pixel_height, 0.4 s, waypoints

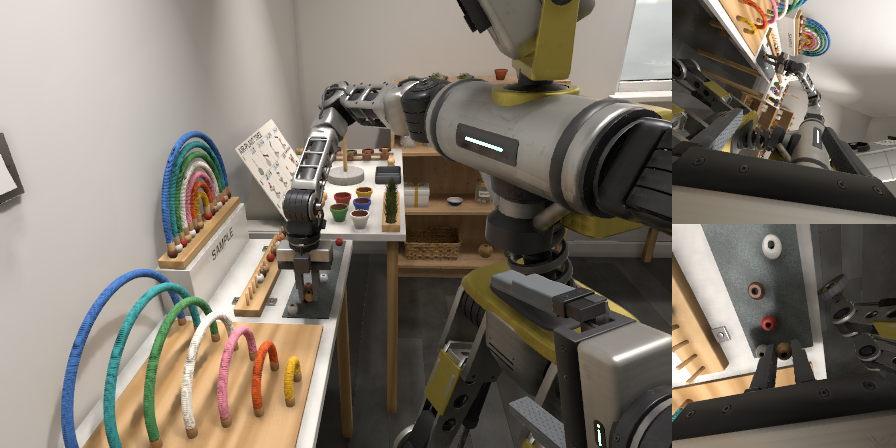R -86 538 817, 0 100 0, 99 0 -12, 21. L 141 258 295, -27 25 93, -15 -96 22, 110. Base. Camera 587, -2 42 91, 100 5 0

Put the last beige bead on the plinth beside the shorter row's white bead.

R285271087500500500494 L518348329500500500500 B500500500
